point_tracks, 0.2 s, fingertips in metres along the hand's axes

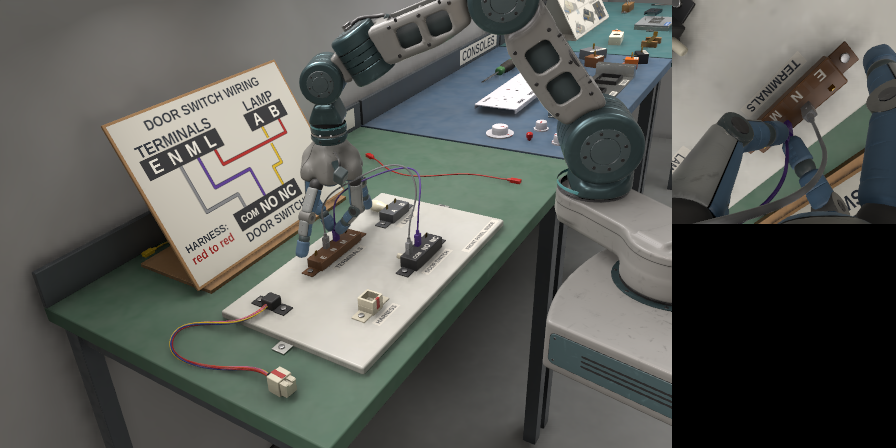R 1 1 1141, 7 88 47, -81 -22 54, 0, tips 0 -8 156, 98 0 156, 0 11 156, -97 0 156. Base. Camera 601, -8 -88 -47
0: (330.3, 160.3, 1.085)
1: (340.0, 224.6, 1.136)
2: (330.8, 222.1, 1.147)
3 thumb: (0.000, -0.008, 0.156)
4 index: (0.098, 0.000, 0.156)
5 middle: (0.000, 0.011, 0.156)
6 ring: (-0.097, 0.000, 0.156)
base: (0.000, 0.000, 0.000)

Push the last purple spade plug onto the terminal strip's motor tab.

0: (329.9, 163.4, 1.089)
1: (340.6, 227.3, 1.139)
2: (331.4, 224.9, 1.150)
3 thumb: (0.000, 0.009, 0.146)
5 middle: (0.000, -0.014, 0.140)
6 ring: (-0.098, 0.000, 0.155)
